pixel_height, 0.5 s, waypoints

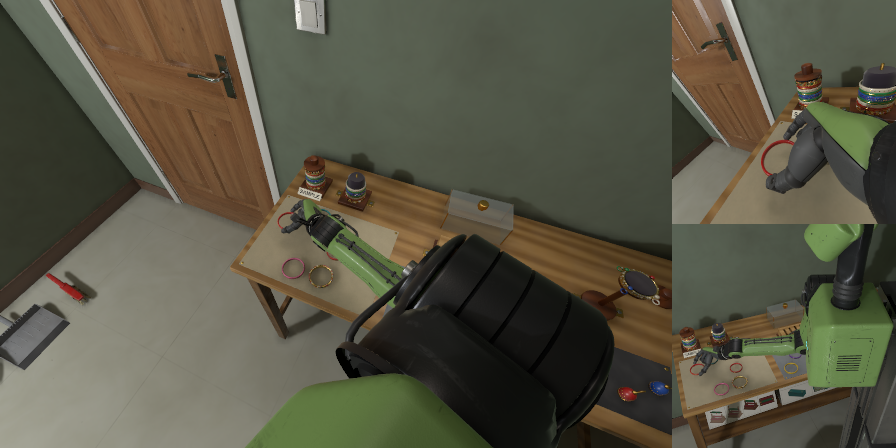R -136 689 527, -70 69 17, 24 0 97, 42, tips 16 7 125, 15 84 125, 7 44 68, -10 41 61. Base. Head -46 54. Camera 738, 0 80 59, 100 0 0

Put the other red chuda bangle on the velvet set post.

R341179123501538502485t500503500i500496500m500500500r500500500 B500500500 E500500
